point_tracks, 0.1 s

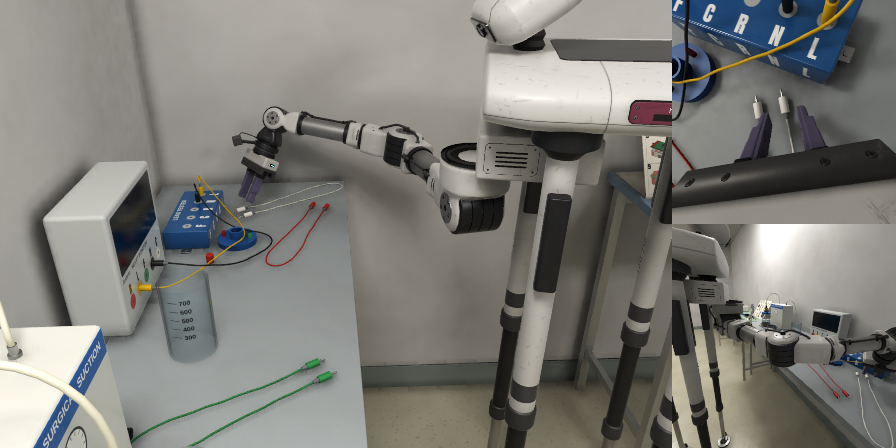R -246 -79 1599, -39 91 13, -58 -35 73, 34. Base. Camera 688, -2 -89 -45
0: (262.2, 154.3, 1.584)
1: (250.6, 197.7, 1.579)
2: (241.4, 191.4, 1.619)
base: (0.000, 0.000, 0.000)

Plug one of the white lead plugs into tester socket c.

0: (259.2, 159.7, 1.585)
1: (247.9, 203.2, 1.581)
2: (238.8, 196.8, 1.621)
